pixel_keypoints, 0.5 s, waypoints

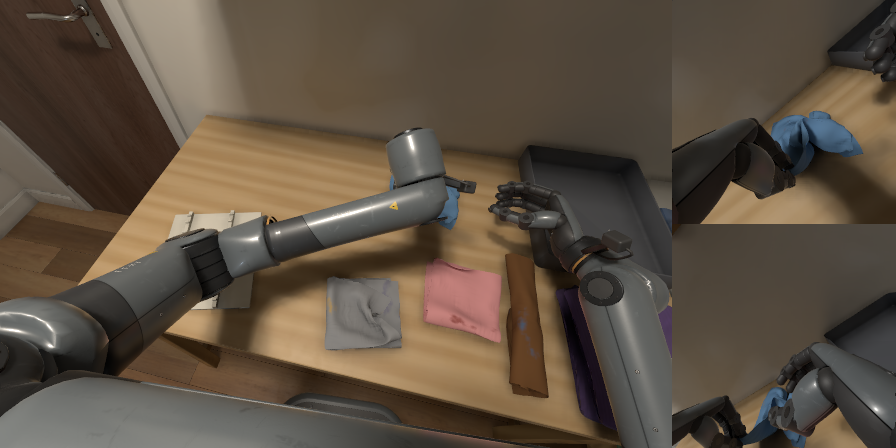R 309 -43 570, -80 -28 52, 55 -69 47, 30, tips 17 23 124, 26 70 125, 6 70 125, -15 70 121. L 158 -62 657, 0 58 82, -27 78 -56, 0, tips 17 -37 124, 24 -50 125, 6 -48 125, -13 -48 121. Base. Head 8 55. Camera 580, 0 -57 -82

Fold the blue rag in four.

R742490500659479498668449503t500500500i500499500m500500500r500500500 L581352447567435443568425446t502481493i499509497m500505498r500500500
